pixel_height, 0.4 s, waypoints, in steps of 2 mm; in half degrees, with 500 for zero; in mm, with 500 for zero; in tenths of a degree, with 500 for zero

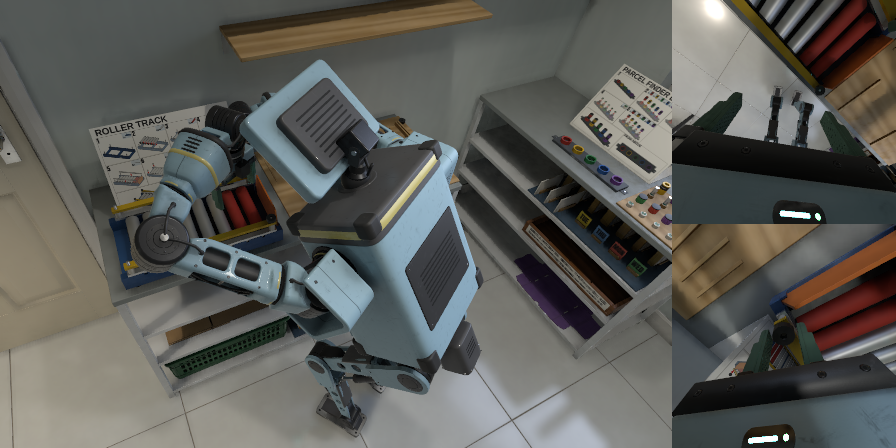R -225 1000 1098, 0 100 0, 17 0 -99, 36. L -200 815 810, 0 100 0, 55 0 84, 110. Base. Camera 1880, 5 75 66, 100 -7 0

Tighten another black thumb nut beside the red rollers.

R246168440500547500490 L235190533 B500500500
